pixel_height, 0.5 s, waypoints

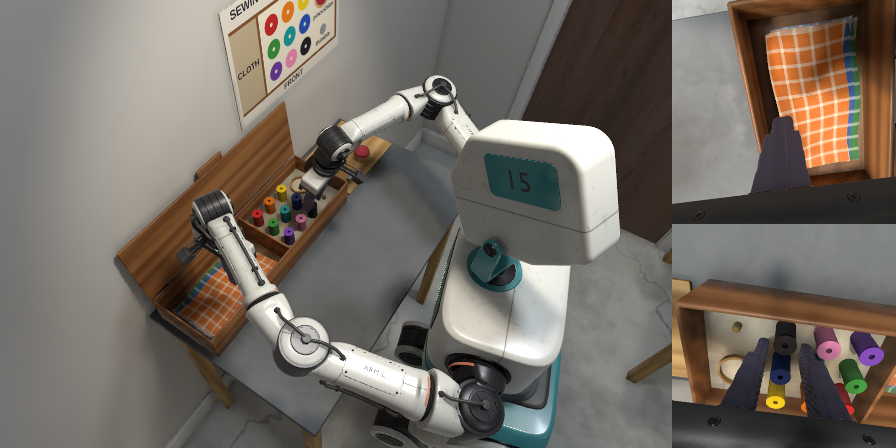R -51 1009 792, -22 97 14, -55 -1 -83, 35. L -219 976 542, 0 100 0, -83 0 55, 0. Base. Camera 1107, 1 81 58, 100 -1 0

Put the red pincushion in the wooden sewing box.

R311196115500500500500 L234276131 B500500500
